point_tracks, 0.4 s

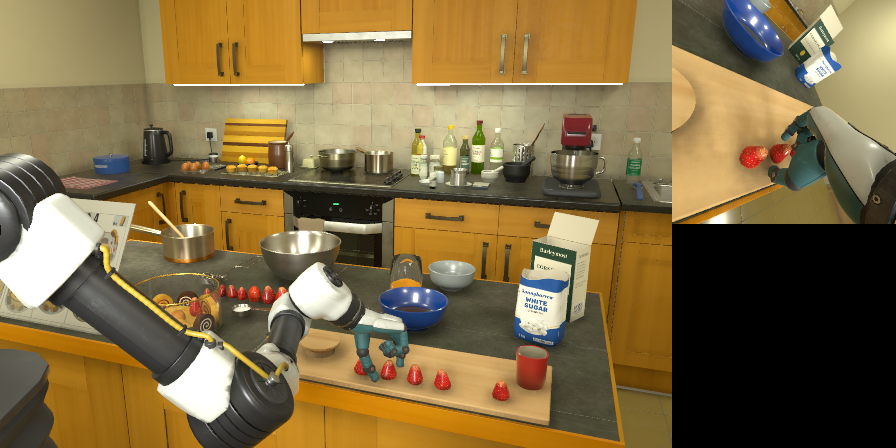R 94 262 1063, 24 95 19, 81 -30 50, 28, tips 15 17 124, 15 76 126, 6 44 74, -10 40 66, -21 39 59. Base. Camera 557, -1 -97 -25
0: (371.5, 305.3, 1.040)
1: (376.1, 371.7, 1.051)
2: (396.1, 360.6, 1.075)
3: (0.015, 0.017, 0.124)
4: (0.015, 0.076, 0.126)
5: (0.006, 0.044, 0.074)
6: (-0.010, 0.040, 0.066)
7: (-0.021, 0.039, 0.059)
base: (0.000, 0.000, 0.000)

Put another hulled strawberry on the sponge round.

0: (371.8, 306.7, 1.040)
1: (377.9, 372.3, 1.053)
2: (395.0, 362.8, 1.073)
3: (0.015, 0.022, 0.124)
4: (0.015, 0.071, 0.126)
